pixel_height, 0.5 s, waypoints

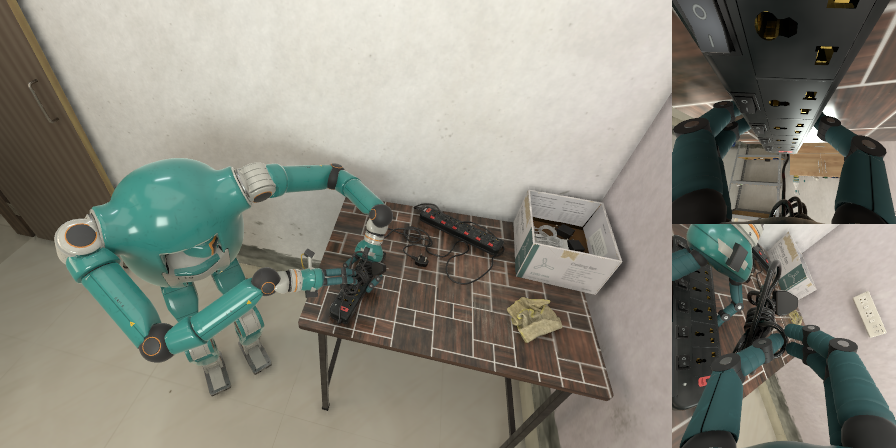R 43 802 637, 94 25 25, 34 -84 -42, 1, tips 0 -9 144, 12 9 145, -12 9 145. L 76 950 733, -28 84 -47, 87 1 -50, 62, tips 0 37 145, 12 -43 146, -12 -42 147. Camera 972, 0 68 73, 100 0 0

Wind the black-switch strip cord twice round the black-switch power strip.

R360287177521507474499t500514493i500487494m500486493 L358283019499500498485t500471491i500519498m500533493
